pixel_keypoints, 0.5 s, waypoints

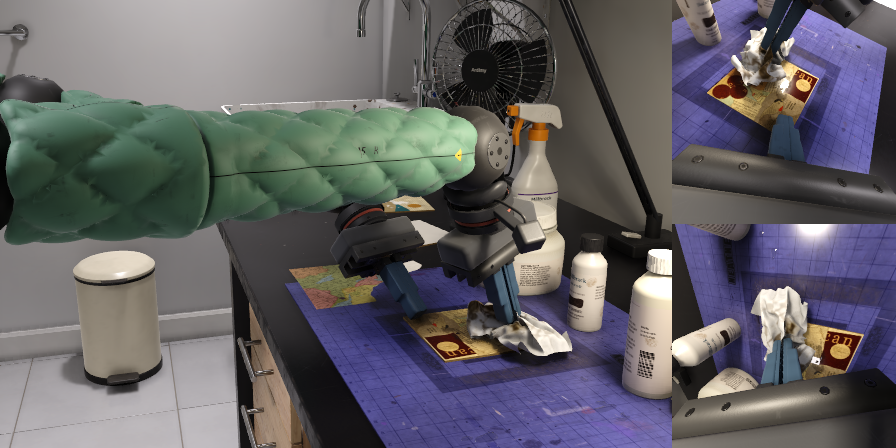R 198 98 857, 30 85 44, -77 49 -42, 2. L 99 105 931, 46 78 -41, -80 18 -57, 0. Camera 1144, -1 -96 -28

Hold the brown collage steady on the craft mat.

R609498512638622511627634513 L531515501571630501583625501
